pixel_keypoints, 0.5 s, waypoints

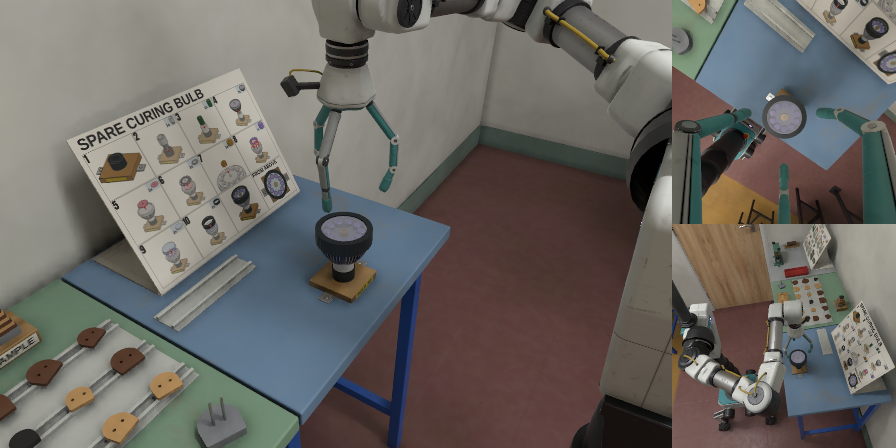R 14 -61 859, 0 82 57, 43 -51 74, 111, tips 0 -62 199, 54 31 200, -54 31 199. Base. Camera 644, 0 -82 -57

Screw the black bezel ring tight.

done
